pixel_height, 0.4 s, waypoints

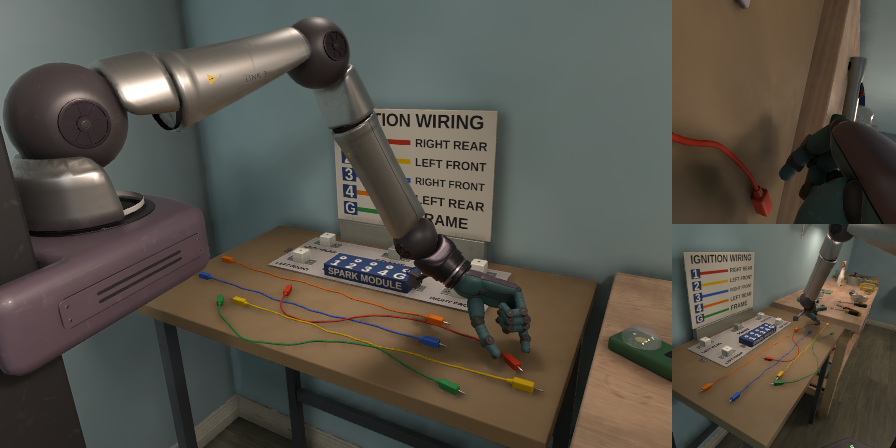R 261 476 709, 17 67 -72, 95 9 30, 26, tips 15 19 125, 15 75 125, 6 44 74, -10 40 66, -21 39 60. Base. Camera 503, -2 33 94, 100 5 0

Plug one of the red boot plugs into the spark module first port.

R510352019500500500501t500500500i500500500m500500499r500500500l500500500 B500500500
